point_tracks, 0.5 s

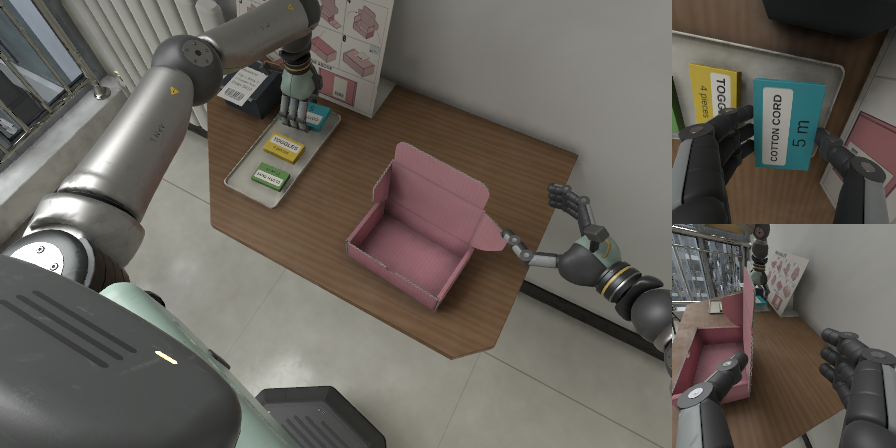R 335 -11 776, -49 -60 64, 77 -64 0, 84, tips 0 -52 145, 23 50 147, 0 50 147, -23 50 147. L -74 -273 1121, 5 47 88, 42 -81 41, 65, tips 0 43 145, 23 -40 146, 0 -40 146, -23 -40 146. Base. Camera 913, -6 -47 -88
0: (593.2, 262.6, 0.700)
1: (509.2, 236.1, 0.776)
2: (556.9, 196.8, 0.776)
3: (0.000, -0.052, 0.145)
4: (0.023, 0.050, 0.147)
5: (0.000, 0.050, 0.147)
6: (-0.023, 0.050, 0.147)
10: (298.7, 74.1, 1.015)
11: (312.3, 99.0, 1.138)
12: (296.7, 123.8, 1.104)
13: (0.000, 0.043, 0.145)
14: (0.023, -0.040, 0.146)
15: (0.000, -0.040, 0.146)
16: (-0.023, -0.040, 0.146)
base: (0.000, 0.000, 0.000)

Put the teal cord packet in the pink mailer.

0: (593.2, 262.3, 0.701)
1: (509.2, 235.9, 0.777)
2: (556.9, 196.6, 0.777)
3: (0.000, -0.051, 0.145)
5: (0.000, 0.051, 0.147)
10: (300.4, 85.1, 0.992)
11: (311.0, 111.2, 1.113)
12: (301.4, 133.3, 1.082)
13: (0.000, 0.032, 0.144)
14: (0.023, -0.033, 0.147)
15: (0.000, -0.033, 0.147)
16: (-0.023, -0.033, 0.146)
